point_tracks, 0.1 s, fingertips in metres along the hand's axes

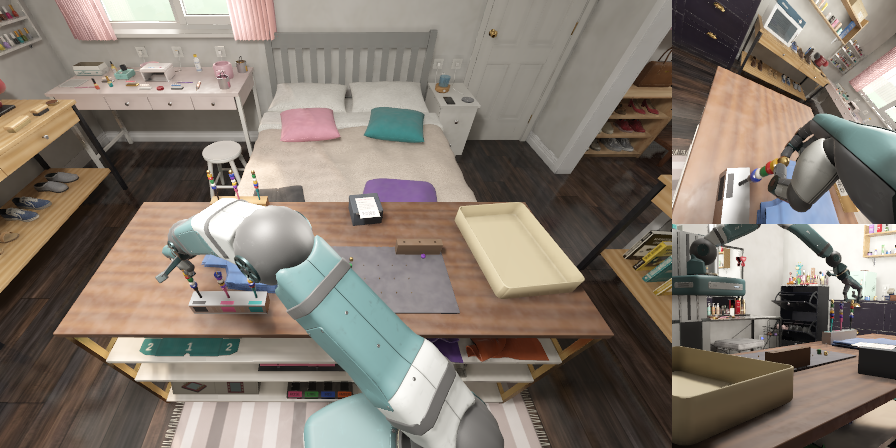R -415 131 820, 0 70 71, -79 -43 43, 3, tips 18 33 107, 19 57 108, 6 45 63. Base. Head -8 47. Camera 1680, 0 -70 -71
0: (168.0, 242.0, 0.735)
1: (188.0, 272.2, 0.815)
2: (183.3, 268.2, 0.825)
3 thumb: (0.018, 0.033, 0.107)
4 index: (0.019, 0.057, 0.108)
5 middle: (0.006, 0.045, 0.063)
base: (0.000, 0.000, 0.000)
head: (-0.140, 0.812)

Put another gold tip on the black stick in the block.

0: (168.0, 242.0, 0.734)
1: (188.3, 272.5, 0.815)
2: (183.0, 267.9, 0.826)
3 thumb: (0.018, 0.030, 0.107)
4 index: (0.019, 0.060, 0.107)
